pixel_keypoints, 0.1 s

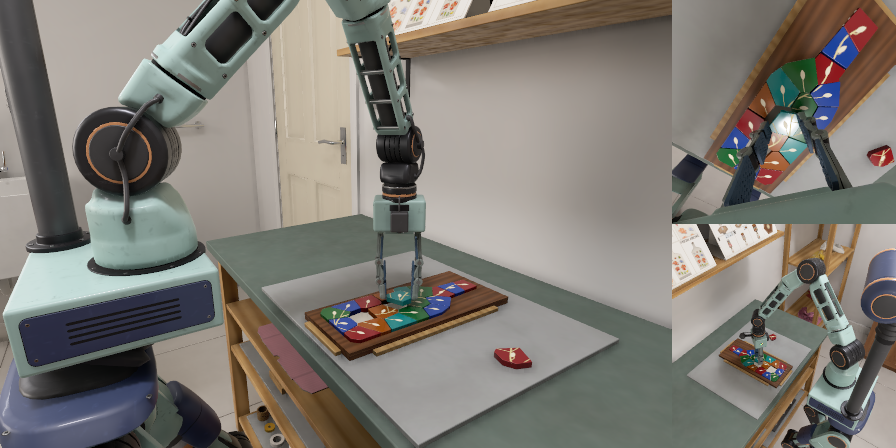R 125 125 833, 3 96 27, 99 0 -14, 47. Base. Camera 419, -3 -96 -27

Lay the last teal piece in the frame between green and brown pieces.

R559508509542592510572594509 B500500500
